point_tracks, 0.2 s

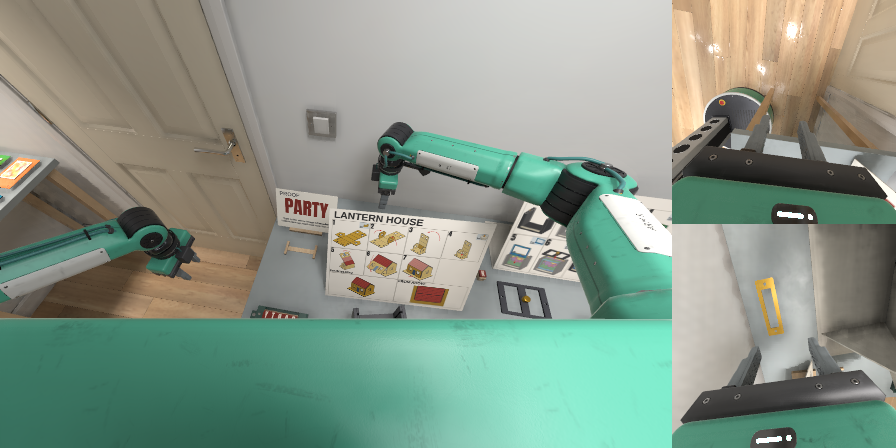R 146 -90 805, 0 53 85, -13 84 -53, 70. L -401 120 712, 0 53 85, 18 -83 52, 42. Base. Head 0 58. Camera 812, 0 -53 -85
0: (388.5, 166.6, 0.704)
1: (382.3, 183.4, 0.829)
2: (381.2, 205.8, 0.782)
10: (165.5, 246.9, 0.611)
11: (194.8, 256.6, 0.729)
12: (184.1, 277.2, 0.696)
base: (0.000, 0.000, 0.000)
head: (0.001, 1.012)

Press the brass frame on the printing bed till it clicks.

0: (391.8, 177.4, 0.759)
1: (385.5, 191.3, 0.884)
2: (384.6, 212.8, 0.837)
10: (165.6, 246.9, 0.611)
11: (194.8, 256.6, 0.729)
12: (184.1, 277.2, 0.696)
